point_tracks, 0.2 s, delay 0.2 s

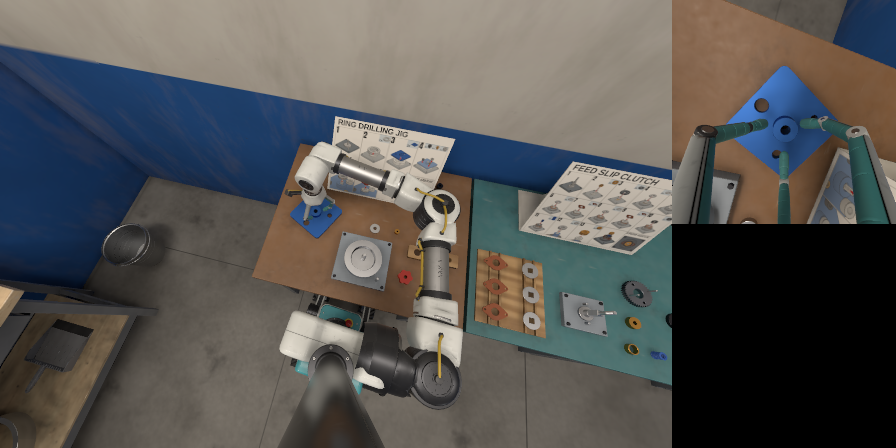R -81 -57 987, -4 28 96, 45 -85 27, 56, tips 0 -34 200, 30 17 200, -30 18 199. Base. Camera 954, 0 -36 -93
0: (313.1, 197.0, 0.872)
1: (309.9, 216.8, 0.977)
2: (318.9, 200.7, 0.997)
3: (0.000, -0.034, 0.200)
4: (0.030, 0.017, 0.200)
5: (-0.030, 0.018, 0.199)
base: (0.000, 0.000, 0.000)

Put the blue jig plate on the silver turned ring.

0: (311.8, 197.7, 0.901)
1: (310.0, 218.9, 1.001)
2: (318.8, 203.3, 1.025)
3: (0.000, -0.035, 0.200)
